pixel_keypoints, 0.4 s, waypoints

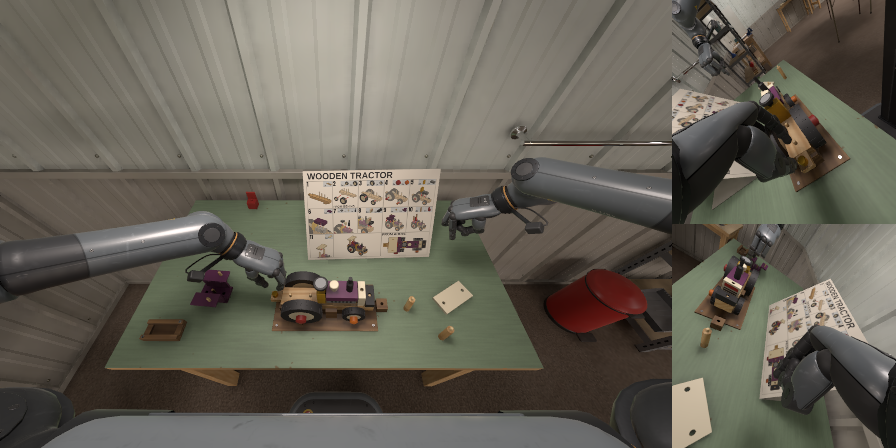R 323 28 648, 0 64 77, -94 -27 22, 0, tips 24 44 81, 23 47 124, 6 44 75, -13 40 67. L -166 155 614, 3 68 73, -100 0 5, 10, tips 17 -27 124, 25 -66 125, 6 -43 73, -13 -40 65. Base. Head 0 50. Camera 1527, 0 -64 -77

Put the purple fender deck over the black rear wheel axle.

R635468499t501499500i500499500m500500500r500499500 L422544485431584488439584488t500500500i500500500m500500501r500500501 B500500500 E500504
